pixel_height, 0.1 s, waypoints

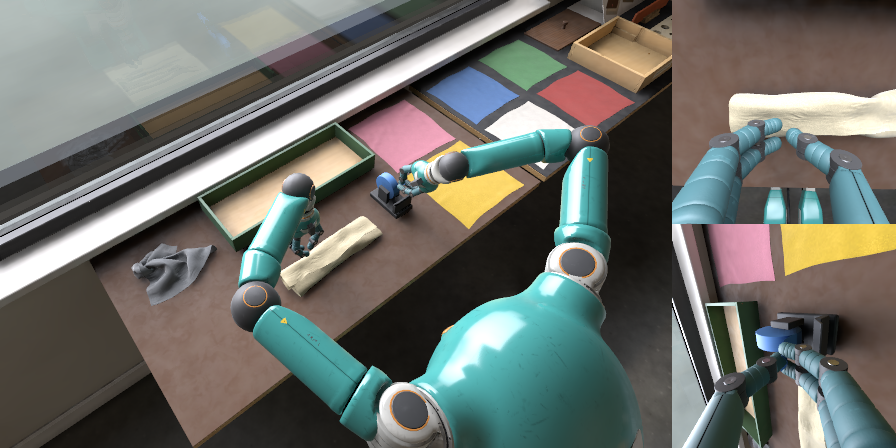R 176 993 893, -40 78 48, 49 62 -61, 0, tips 0 -5 146, 12 2 147, -12 3 148. L -96 1009 685, 1 100 0, 79 -1 61, 4, tips 0 11 146, 12 -10 147, -12 -10 147. Base. Camera 1119, -2 80 60, 100 2 0

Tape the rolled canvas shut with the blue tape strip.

R401181126499500498500t500513493i500491496m500490496 L306246109500499500499t500499500i500500500m500500500 B501500500
